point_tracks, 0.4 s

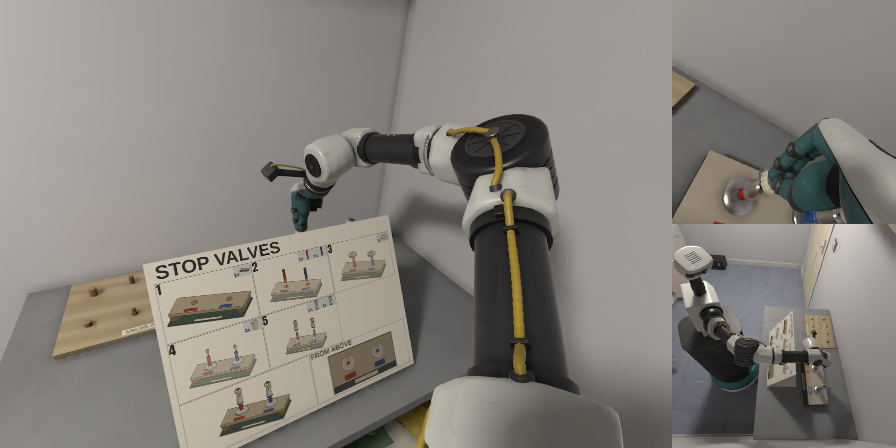R -81 3 757, -8 87 49, -34 -48 81, 0, tips 15 43 124, 24 50 125, 6 49 125, -10 42 56, -22 42 51. Base. Head -55 26. Camera 1406, 7 -87 -48
0: (302.3, 176.2, 0.699)
1: (301.7, 226.5, 0.749)
2: (299.5, 222.3, 0.765)
3: (0.015, 0.043, 0.124)
4: (0.024, 0.050, 0.125)
5: (0.006, 0.049, 0.125)
6: (-0.010, 0.042, 0.056)
7: (-0.022, 0.042, 0.051)
base: (0.000, 0.000, 0.000)
head: (-0.957, 0.452)

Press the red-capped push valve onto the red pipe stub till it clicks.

0: (302.3, 173.0, 0.698)
1: (302.3, 223.8, 0.747)
2: (300.0, 219.8, 0.764)
3: (0.016, 0.056, 0.119)
4: (0.022, 0.044, 0.123)
5: (0.005, 0.044, 0.122)
6: (-0.010, 0.043, 0.056)
